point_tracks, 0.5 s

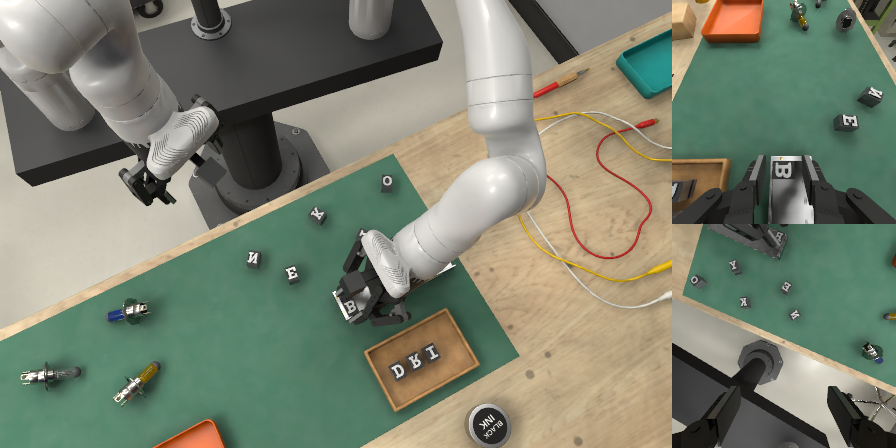R -195 -72 727, 9 33 94, -63 75 -20, 85. L 29 117 823, -52 52 68, -44 -84 30, 39. Camera 1717, 0 -34 -94
0: (154.1, 124.8, 0.614)
1: (216.4, 141.5, 0.738)
2: (162.8, 198.5, 0.716)
10: (401.8, 263.2, 0.742)
11: (345.2, 283.0, 0.832)
12: (362.7, 317.2, 0.814)

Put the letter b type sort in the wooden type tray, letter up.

0: (154.1, 124.8, 0.614)
1: (216.5, 141.5, 0.738)
2: (162.8, 198.5, 0.716)
10: (401.6, 265.4, 0.747)
11: (348.8, 291.4, 0.834)
12: (359.0, 311.7, 0.823)
